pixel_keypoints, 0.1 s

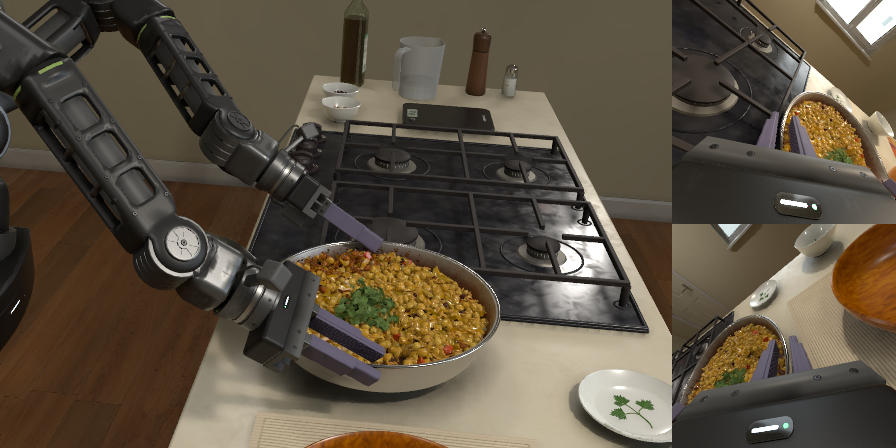R 38 161 930, 81 50 31, -19 73 -66, 21. L 52 26 1209, 81 58 13, 11 7 -99, 21. Camera 624, 6 -90 -44

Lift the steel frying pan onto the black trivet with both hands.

R444618483535668486528717482 L469434499536506497532502501
